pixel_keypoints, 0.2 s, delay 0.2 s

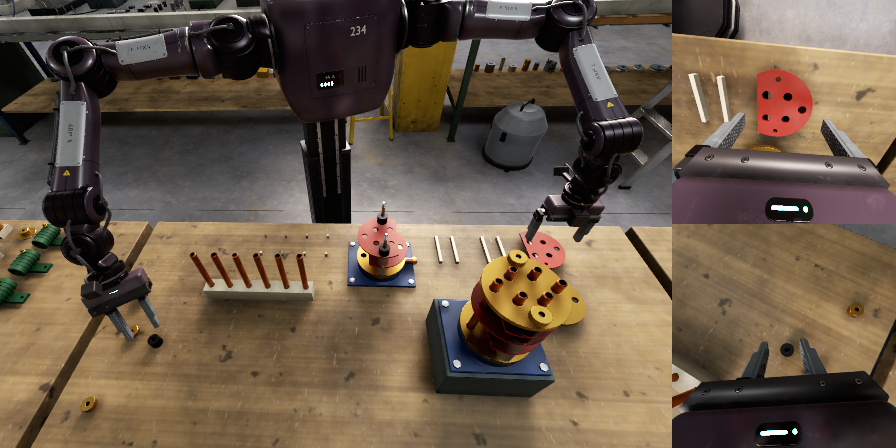R -422 225 700, 29 89 35, -86 40 -31, 44. L 565 32 834, 4 71 70, 100 1 -7, 110. Base. Camera 736, -4 -67 -75

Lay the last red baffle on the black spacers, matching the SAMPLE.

R279592517323648515293669516 L737464500 B500500500
